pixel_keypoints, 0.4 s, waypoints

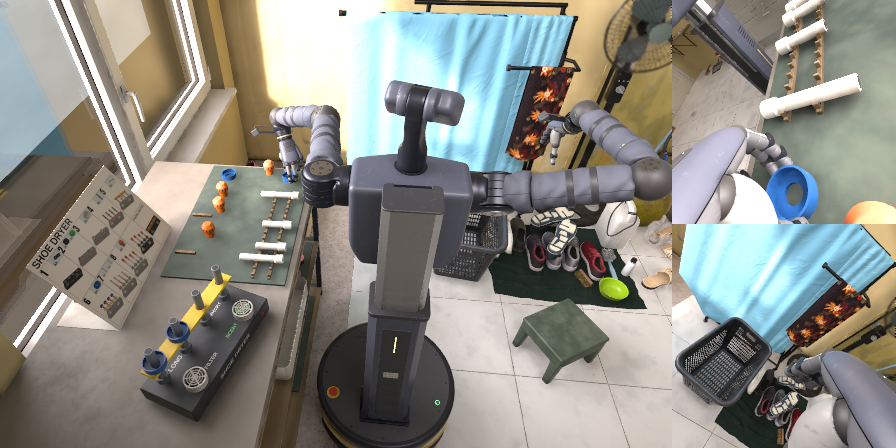R 682 -236 1452, 1 72 70, 11 -69 71, 96, tips 15 -12 123, 21 106 124, 4 106 125, -13 107 122, -28 104 102. L -180 -189 1758, 2 72 70, -40 -63 66, 48, tips 15 -16 124, 24 -79 125, 6 -78 125, -10 -40 61, -21 -39 55. Base. Camera 1113, -1 -72 -70

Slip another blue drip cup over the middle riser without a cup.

L449382491450415489455426494t501479496i499513498m499512498r500500497l500500498 B500500500
